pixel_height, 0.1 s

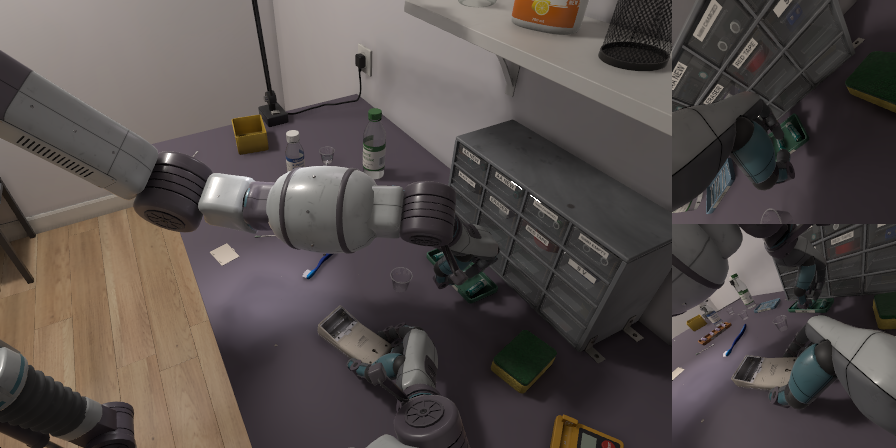R 40 687 460, -58 62 53, 67 0 74, 37, tips 23 18 154, 23 96 155, 9 56 78. L 217 667 607, -10 98 18, -90 -1 -44, 10, tips 24 -37 133, 26 -80 136, 9 -54 93. Camera 703, -2 65 76, 100 3 0

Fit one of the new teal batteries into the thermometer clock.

R371351013499500500484t500535493i504466491m500500500 L456283018500500500499t500500500i500500500m499500500
